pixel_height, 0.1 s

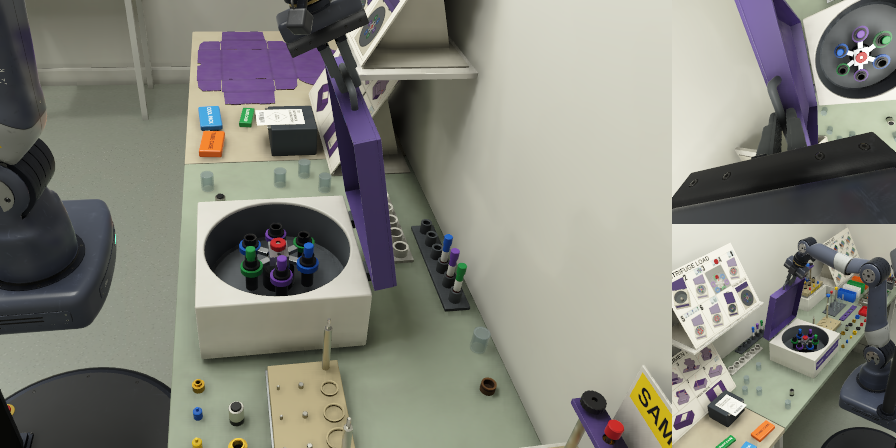R 38 373 819, 42 90 7, -89 43 -14, 10. Base. Camera 792, 3 61 79, 100 -6 0

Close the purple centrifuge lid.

R312088407499500504497 B500500500
